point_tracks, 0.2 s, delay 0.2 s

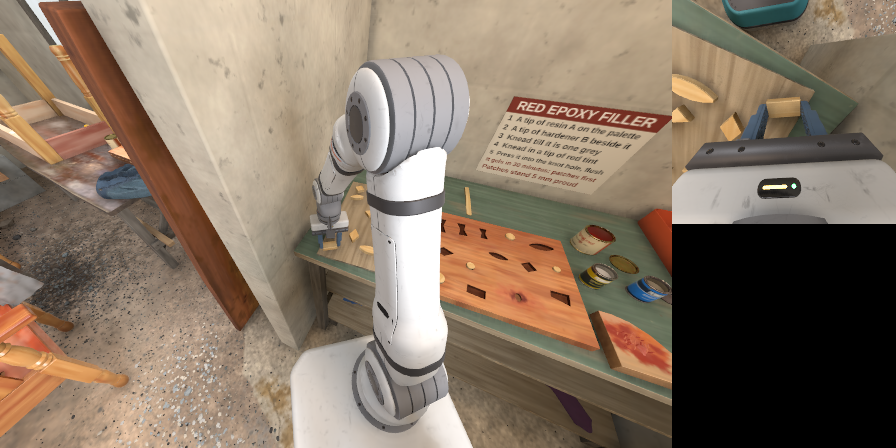R -20 64 749, 0 69 72, -99 12 -11, 47. Base. Camera 626, 0 -68 -73
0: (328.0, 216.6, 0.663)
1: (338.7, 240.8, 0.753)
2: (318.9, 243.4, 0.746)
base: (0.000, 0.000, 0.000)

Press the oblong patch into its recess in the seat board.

0: (346.6, 206.7, 0.633)
1: (354.0, 233.7, 0.722)
2: (336.3, 235.0, 0.718)
